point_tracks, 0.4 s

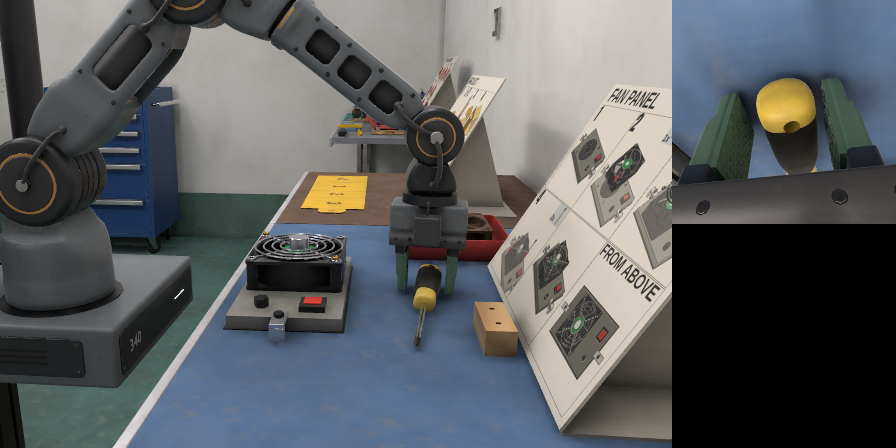R 118 72 810, -1 97 23, 98 6 -19, 50. Base. Camera 288, 1 -97 -25
0: (429.5, 188.0, 0.782)
1: (398.5, 276.4, 0.817)
2: (452.1, 280.4, 0.803)
base: (0.000, 0.000, 0.000)

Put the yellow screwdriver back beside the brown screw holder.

0: (427.5, 147.6, 0.768)
1: (380.7, 238.4, 0.806)
2: (466.7, 243.8, 0.785)
